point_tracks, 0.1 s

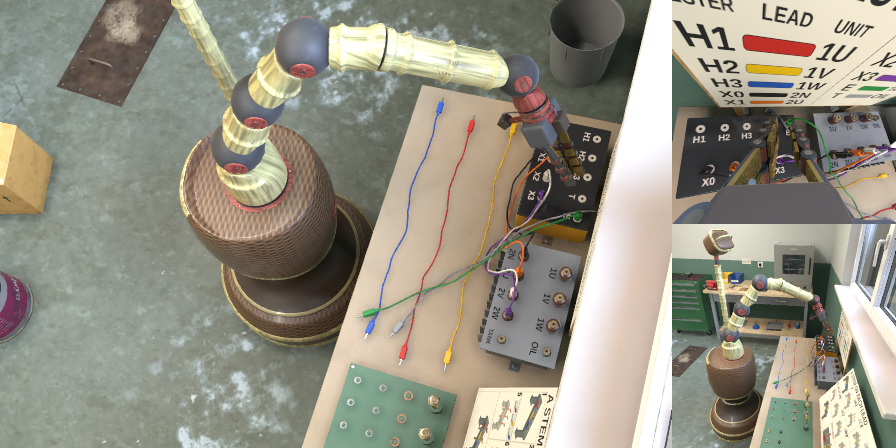R 498 -108 1668, 53 65 55, -41 76 -51, 18. Camera 1788, -17 -36 -92
0: (547.3, 132.3, 1.603)
1: (571.4, 165.9, 1.678)
2: (566.8, 178.9, 1.658)

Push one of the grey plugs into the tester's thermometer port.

0: (550.7, 136.8, 1.592)
1: (567.1, 168.8, 1.680)
2: (565.4, 182.2, 1.659)
